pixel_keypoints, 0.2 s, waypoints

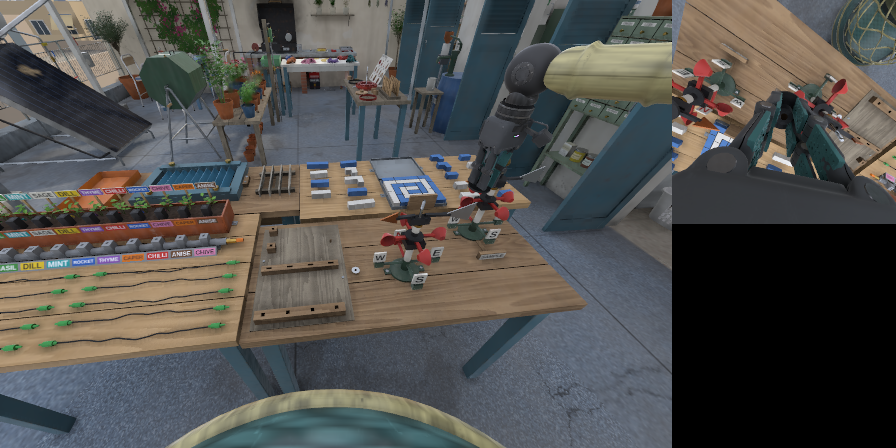R 371 -116 614, 0 75 66, -93 25 -28, 17. Base. Camera 677, 0 -75 -66

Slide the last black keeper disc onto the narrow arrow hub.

R639358497625427498616431497
